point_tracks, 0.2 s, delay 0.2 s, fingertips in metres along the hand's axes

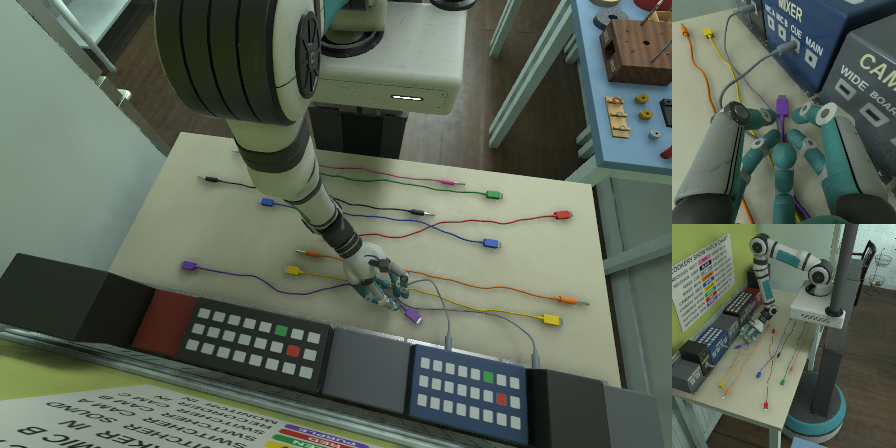R 129 164 685, 63 73 25, -70 39 60, 25, tips 0 -28 146, 27 -9 147, 7 10 147, 13 -17 93, -11 -4 146. Base. Camera 735, -7 -41 -91
0: (359.7, 258.0, 0.654)
1: (400.2, 292.6, 0.671)
2: (384.2, 297.6, 0.698)
3 thumb: (0.000, -0.028, 0.146)
4 index: (0.027, -0.009, 0.147)
5 middle: (0.007, 0.010, 0.147)
6 ring: (0.013, -0.017, 0.093)
7 little: (-0.011, -0.004, 0.146)
base: (0.000, 0.000, 0.000)

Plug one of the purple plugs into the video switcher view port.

0: (370.3, 269.3, 0.664)
1: (410.0, 303.0, 0.681)
2: (393.8, 307.4, 0.708)
3 thumb: (0.000, -0.028, 0.147)
4 index: (0.027, -0.009, 0.146)
5 middle: (0.007, 0.010, 0.146)
6 ring: (0.012, -0.016, 0.093)
7 little: (-0.012, -0.004, 0.147)
